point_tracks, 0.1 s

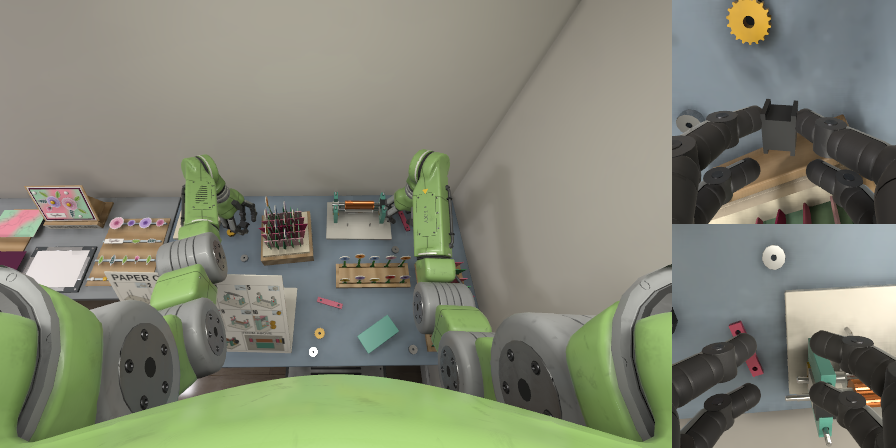R 204 -26 867, -4 40 92, -100 -5 -2, 32, tips 18 -24 147, 18 24 147, -18 24 146, -18 -24 146. L -304 -3 925, 19 53 83, 40 -81 42, 15, tips 18 12 146, 18 -19 149, -18 -23 146, -18 23 146. Base. Head 0 62. Camera 895, 0 -47 -88
0: (411.4, 195.8, 0.757)
1: (408.4, 215.0, 0.867)
2: (391.8, 214.2, 0.866)
3: (0.018, -0.024, 0.147)
4: (0.018, 0.024, 0.147)
5: (-0.018, 0.024, 0.146)
6: (-0.018, -0.024, 0.146)
10: (225.4, 200.8, 0.826)
11: (246.8, 217.9, 0.933)
12: (241.0, 226.4, 0.918)
13: (0.018, 0.012, 0.146)
14: (0.018, -0.019, 0.149)
15: (-0.018, -0.023, 0.146)
16: (-0.018, 0.023, 0.146)
base: (0.000, 0.000, 0.000)
head: (0.000, 1.081)

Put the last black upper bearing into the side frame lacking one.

0: (411.5, 195.9, 0.757)
1: (408.5, 215.1, 0.867)
2: (391.8, 214.2, 0.866)
5: (-0.018, 0.025, 0.146)
6: (-0.018, -0.025, 0.146)
10: (218.1, 187.1, 0.775)
11: (240.1, 208.6, 0.879)
12: (236.8, 213.8, 0.870)
13: (0.018, 0.000, 0.140)
14: (0.018, 0.000, 0.142)
15: (-0.018, -0.024, 0.146)
